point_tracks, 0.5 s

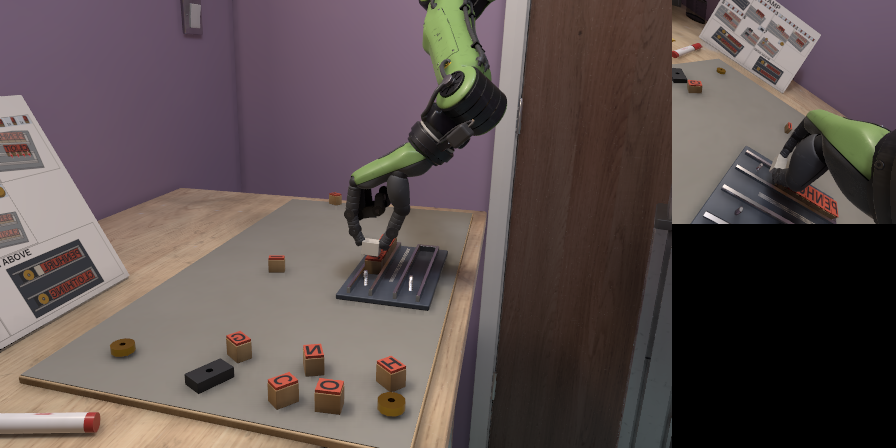R 50 20 767, -9 96 27, -95 -16 25, 9, tips 15 30 124, 15 63 125, 7 45 63, -10 43 56. Base. Camera 320, 0 -96 -29
0: (380.7, 150.5, 0.735)
1: (381.4, 238.9, 0.763)
2: (361.0, 235.5, 0.770)
3: (0.015, 0.030, 0.124)
4: (0.015, 0.063, 0.125)
5: (0.007, 0.045, 0.063)
6: (-0.010, 0.043, 0.056)
base: (0.000, 0.000, 0.000)

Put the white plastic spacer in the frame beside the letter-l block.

0: (379.3, 158.5, 0.743)
1: (378.5, 245.3, 0.772)
2: (364.5, 243.1, 0.777)
3: (0.017, 0.049, 0.117)
4: (0.018, 0.044, 0.118)
base: (0.000, 0.000, -0.003)
